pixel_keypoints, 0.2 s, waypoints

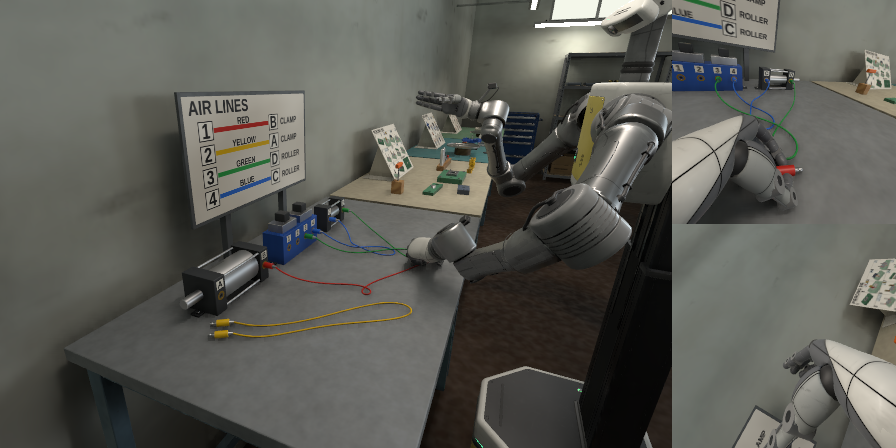R 324 -442 1312, -94 -7 -33, -28 -36 89, 104, tips 9 -10 133, 25 112 135, 7 113 135, -11 113 131. L 275 108 1124, 37 51 78, 82 21 -53, 3, tips 17 -36 123, 19 -64 125, 7 -47 80, -11 -43 71. Base. Camera 490, 1 -94 -35

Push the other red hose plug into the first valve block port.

R620318500601310500583307500i500500500r500500500 L583525501593554503588552498t502483493i504518490m500500498r500500498 B500500500
